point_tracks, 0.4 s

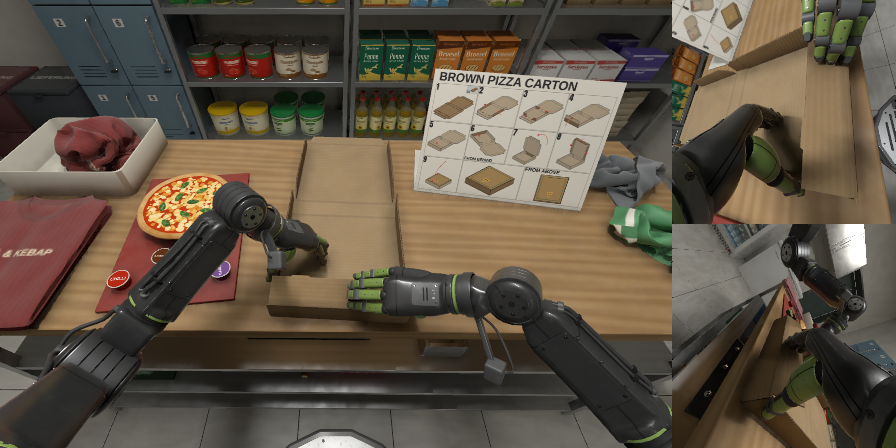R 85 146 571, -30 24 92, -95 -12 -28, 96, tips 15 -14 122, 21 105 124, 4 106 125, -12 107 121, -28 105 102. L -80 94 651, -15 71 69, -85 26 -45, 96, tips 12 14 122, 21 -106 124, 4 -107 125, -12 -107 122, -28 -105 102. Base. Head 0 49. Camera 577, 0 -66 -75
0: (416.6, 301.7, 0.460)
1: (408.9, 303.7, 0.587)
2: (351.6, 300.7, 0.554)
3: (0.015, -0.014, 0.122)
4: (0.021, 0.105, 0.124)
5: (0.004, 0.106, 0.125)
6: (-0.012, 0.107, 0.121)
7: (-0.028, 0.105, 0.102)
10: (301.2, 228.0, 0.568)
11: (270.8, 277.0, 0.625)
12: (321.0, 259.0, 0.677)
13: (0.012, 0.014, 0.122)
14: (0.021, -0.106, 0.124)
15: (0.004, -0.107, 0.125)
16: (-0.012, -0.107, 0.122)
17: (-0.028, -0.105, 0.102)
base: (0.000, 0.000, 0.000)
head: (-0.002, 0.850)

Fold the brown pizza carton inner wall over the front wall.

0: (413.1, 280.7, 0.474)
1: (405.4, 301.5, 0.590)
2: (351.9, 292.5, 0.563)
3: (0.010, 0.006, 0.126)
4: (0.021, 0.106, 0.125)
5: (0.002, 0.096, 0.127)
10: (304.5, 232.6, 0.575)
11: (274.3, 280.7, 0.629)
12: (320.7, 264.9, 0.681)
13: (0.019, 0.008, 0.123)
15: (0.007, -0.099, 0.127)
head: (0.001, 0.848)
